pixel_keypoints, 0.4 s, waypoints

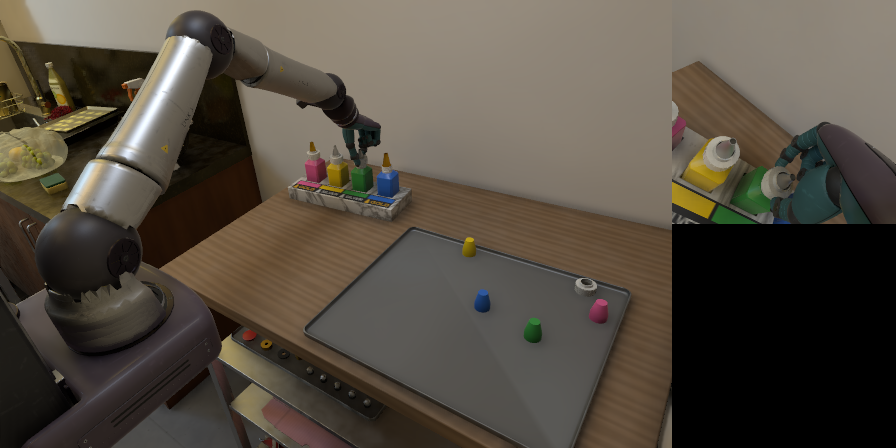R 62 -171 1204, 13 84 53, 58 -50 65, 16, tips 9 25 125, 21 67 126, 6 45 69, -10 42 62, -22 40 56. Base. Camera 627, -11 -84 -53

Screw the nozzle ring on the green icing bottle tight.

R518331500518404498528393502t508497499i494504500m500500500r500500500l500500500 B500500500
